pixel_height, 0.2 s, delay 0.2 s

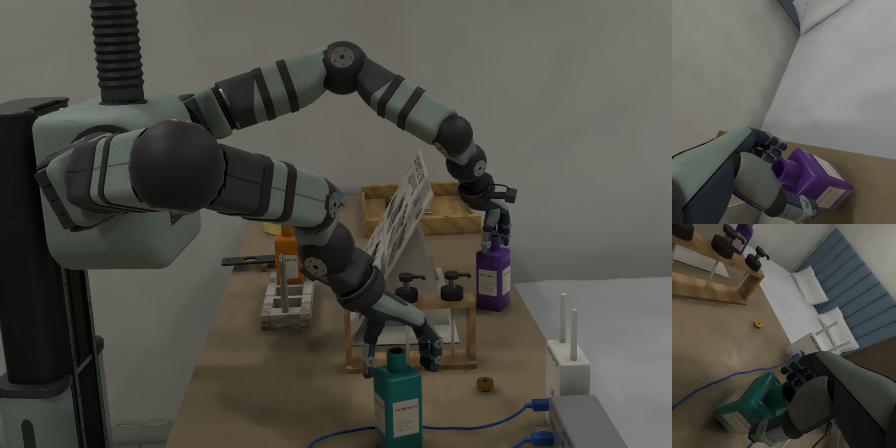R 60 482 1083, -1 100 0, 94 1 33, 68, tips 13 -1 105, 18 80 105, 3 79 105, -10 80 102. L 276 479 1600, -1 100 0, -55 0 -84, 67, tips 13 0 104, 18 -80 105, 3 -80 105, -10 -80 102. Base. Camera 603, -1 26 97, 100 5 0

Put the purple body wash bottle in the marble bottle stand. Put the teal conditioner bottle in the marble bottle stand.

R397379099500500500499t500500500i500500500m500500500r500500500 L494256101500500500501t500500500i500500500m500500500r500500500 B500500500
